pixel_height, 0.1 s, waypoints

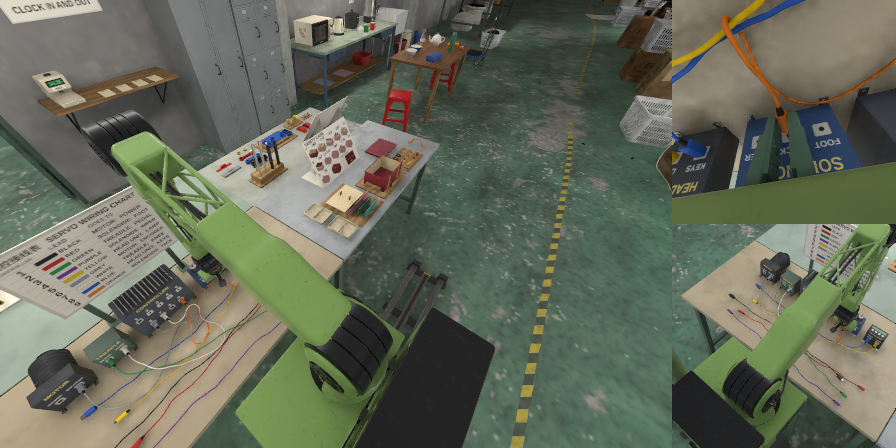R -540 1021 572, -27 94 20, -58 1 -81, 12. Base. Camera 1062, 0 75 66, 100 0 0

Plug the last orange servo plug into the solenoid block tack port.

R216275041500500501488 B500500500
